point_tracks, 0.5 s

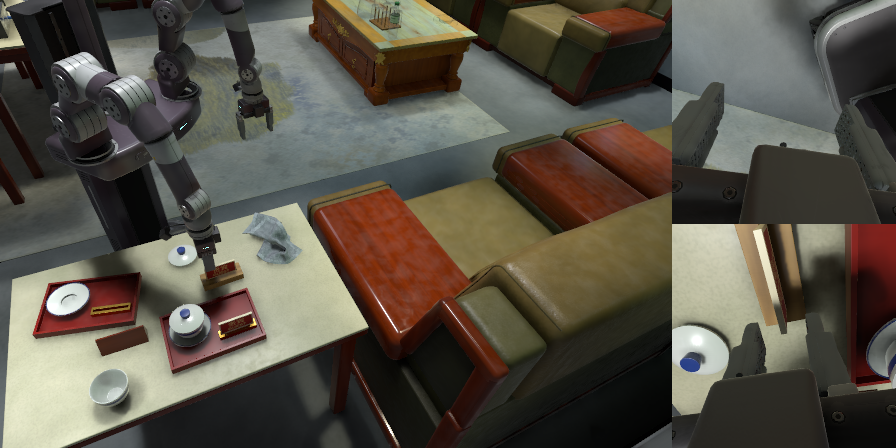R -365 106 1236, -5 70 71, 42 66 -62, 36. L -280 -328 1524, -4 70 71, -84 36 -41, 94. Base. Camera 1692, 5 -70 -71
0: (199.9, 231.1, 1.150)
1: (204.6, 253.3, 1.253)
2: (209.3, 267.3, 1.218)
10: (252.2, 98.7, 1.439)
11: (240.4, 134.2, 1.501)
12: (270.0, 125.3, 1.547)
base: (0.000, 0.000, 0.000)

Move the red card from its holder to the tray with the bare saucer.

0: (205.5, 231.7, 1.166)
1: (209.4, 253.6, 1.268)
2: (214.6, 267.3, 1.234)
10: (252.2, 98.7, 1.439)
11: (240.4, 134.2, 1.501)
12: (270.0, 125.3, 1.548)
